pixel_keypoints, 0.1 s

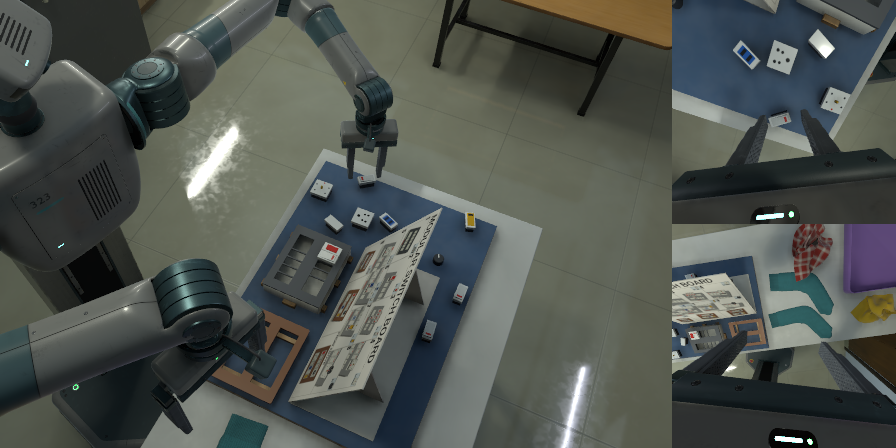R -158 223 873, -3 56 83, -65 62 -44, 128. L 71 -130 1584, -3 56 83, -100 5 -7, 60. Base. Camera 2133, 3 -56 -83

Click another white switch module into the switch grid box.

R374689500423683500345799500 L533370516515421513545413517 B500500500
